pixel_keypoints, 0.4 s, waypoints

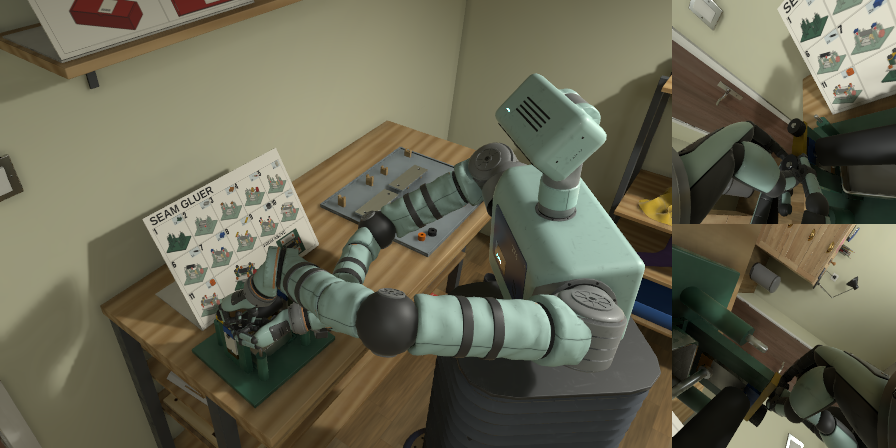R -196 213 1106, -83 -11 55, -52 52 -68, 9, tips 12 24 104, 13 54 105, 5 37 56. L -196 210 1101, 0 80 60, 100 4 -4, 9, tips 18 -24 104, 13 -55 105, 6 -37 55. Base. Camera 992, 0 -79 -61

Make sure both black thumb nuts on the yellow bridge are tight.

R441686483409650495401658502t505536482i507465480m500500497 L397585502409651500400648503t499463481i507535481m500500498 B500500500
